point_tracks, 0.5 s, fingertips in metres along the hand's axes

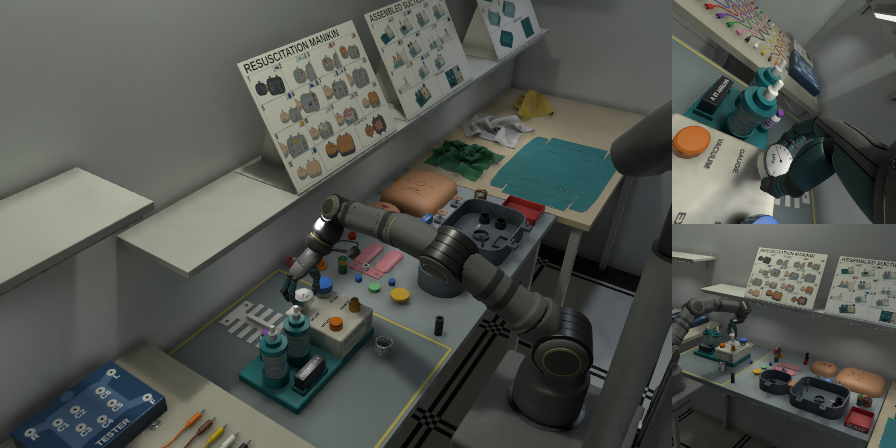R -75 165 1366, 1 84 55, -85 29 -44, 41, tips 12 11 104, 20 65 105, 5 65 105. Base. Camera 1018, 0 -84 -55
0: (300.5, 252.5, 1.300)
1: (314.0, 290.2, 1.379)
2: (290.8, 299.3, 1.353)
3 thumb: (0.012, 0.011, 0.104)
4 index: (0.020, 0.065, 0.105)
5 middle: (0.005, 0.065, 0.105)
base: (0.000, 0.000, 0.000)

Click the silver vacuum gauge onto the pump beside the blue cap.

0: (299.3, 254.9, 1.303)
1: (311.1, 294.2, 1.376)
2: (293.4, 300.8, 1.358)
3 thumb: (0.015, 0.043, 0.096)
4 index: (0.018, 0.050, 0.102)
5 middle: (0.005, 0.050, 0.101)
